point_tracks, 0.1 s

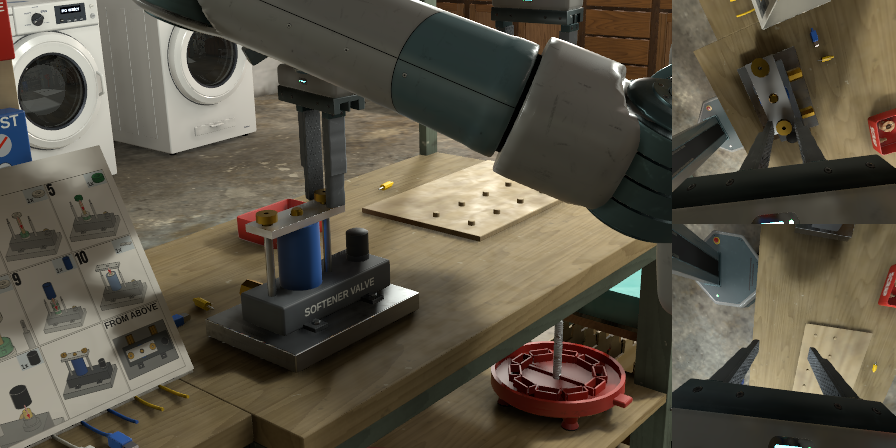R 302 -189 1428, 4 94 33, -73 -19 66, 90. L -15 -40 1232, 5 94 33, -57 -24 78, 38. Base. Camera 538, -4 -94 -32
0: (535.1, 18.8, 1.389)
1: (565.4, 102.8, 1.392)
2: (502.4, 95.0, 1.464)
10: (319.1, 102.2, 1.192)
11: (311.6, 187.7, 1.254)
12: (336.4, 197.2, 1.209)
base: (0.000, 0.000, 0.000)

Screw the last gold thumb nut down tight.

0: (535.0, 18.8, 1.388)
1: (565.3, 102.8, 1.391)
2: (502.3, 95.1, 1.464)
10: (319.4, 102.2, 1.192)
11: (310.6, 188.0, 1.253)
12: (337.8, 196.9, 1.210)
